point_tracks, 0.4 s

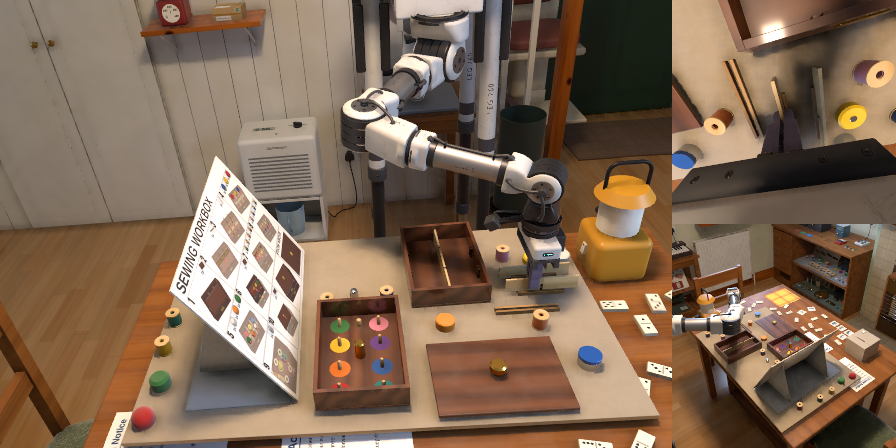R 384 110 1092, 9 82 56, 0 -56 83, 3. Base. Camera 789, -9 -82 -56
0: (538.6, 229.2, 1.024)
1: (533.5, 283.2, 1.082)
2: (530.2, 275.7, 1.101)
base: (0.000, 0.000, 0.000)

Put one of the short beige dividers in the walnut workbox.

0: (523.9, 202.0, 1.012)
1: (519.4, 257.8, 1.071)
2: (516.6, 251.5, 1.087)
